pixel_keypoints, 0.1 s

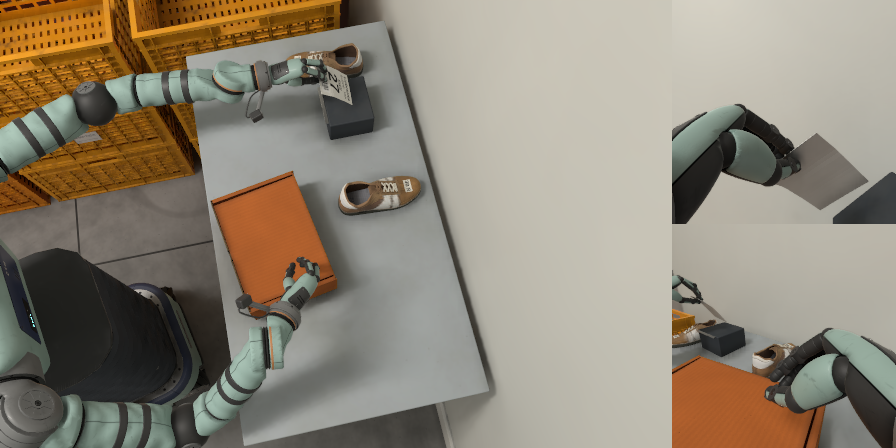R -79 82 1133, -21 -47 86, 89 -46 -4, 5, tips 13 31 104, 17 48 105, 3 48 105. L -32 -323 1240, 78 3 63, -59 37 71, 0, tips 13 -35 104, 18 -43 105, 3 -45 104. Base. Camera 1266, 0 -31 -95

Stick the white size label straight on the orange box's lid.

R470611500454564500467554500t500500500i500500500m500501500 L439265500t501493498i499506497m500502499 B500500500
